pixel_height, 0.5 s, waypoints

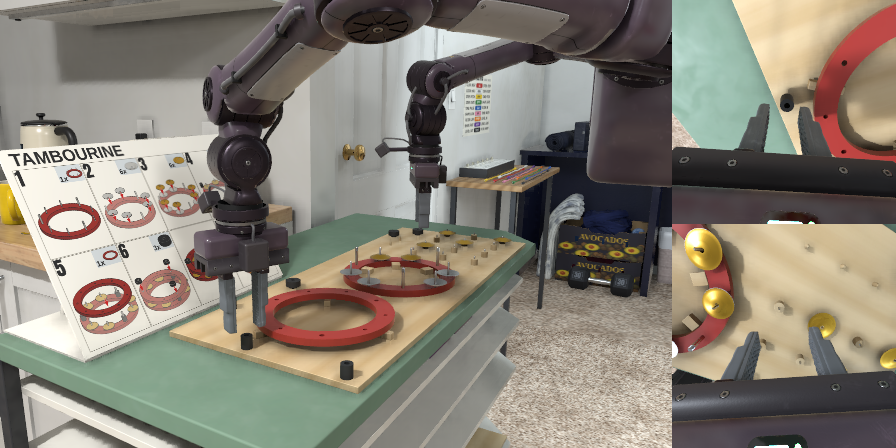R 180 247 1162, 0 100 0, 3 0 100, 51. L -119 282 697, 0 100 0, 83 0 55, 30. Base. Camera 334, 0 22 98, 100 0 0

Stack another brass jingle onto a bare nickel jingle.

R426230048500500500500 L244318052 B500500500
